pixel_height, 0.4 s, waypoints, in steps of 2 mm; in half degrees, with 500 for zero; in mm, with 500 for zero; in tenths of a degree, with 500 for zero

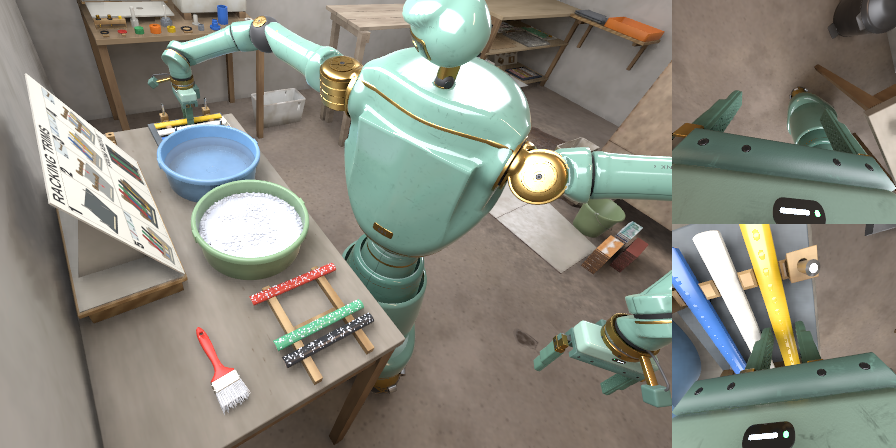R -400 706 1126, 1 100 1, -54 -1 84, 32. L 517 584 267, -1 100 -1, -96 0 29, 110. Base. Camera 1520, 11 70 70, 99 -15 0

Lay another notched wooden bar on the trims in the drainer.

R185101440499498500500 L573374468
